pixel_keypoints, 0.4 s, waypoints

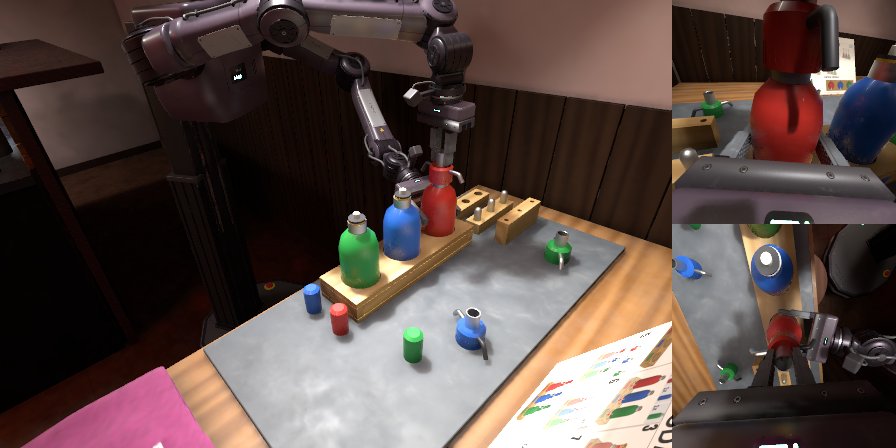R 229 -144 836, 8 84 53, -57 -40 71, 24. L 243 -22 905, 38 63 -67, -92 27 -27, 78. Base. Camera 585, -8 -84 -53

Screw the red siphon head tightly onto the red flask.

R608315500605403503605395496 L576441499587491502617477497 B500500500
